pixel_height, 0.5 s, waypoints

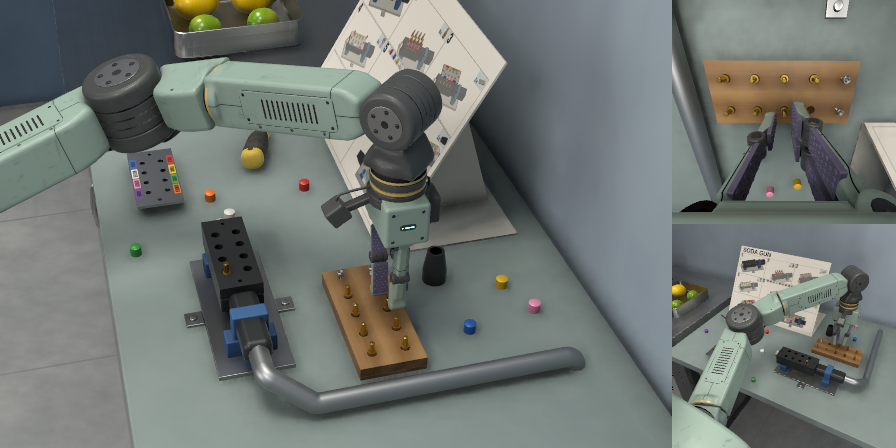R 71 855 1024, 0 100 1, -25 0 97, 18. Camera 905, 0 60 80, 100 0 0

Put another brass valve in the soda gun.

R392292042500500500500
